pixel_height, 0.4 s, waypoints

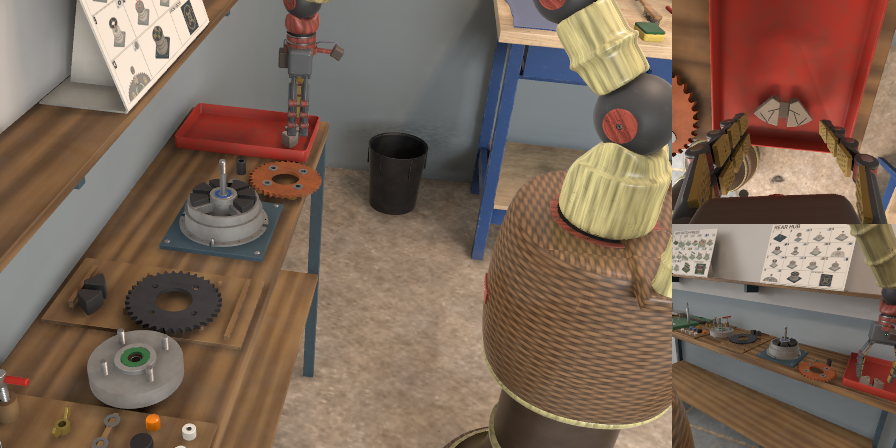R -44 740 1580, -1 100 0, -2 0 100, 87. Base. Camera 800, 3 54 84, 100 -6 0

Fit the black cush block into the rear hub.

R269114128500501504500 B500500500
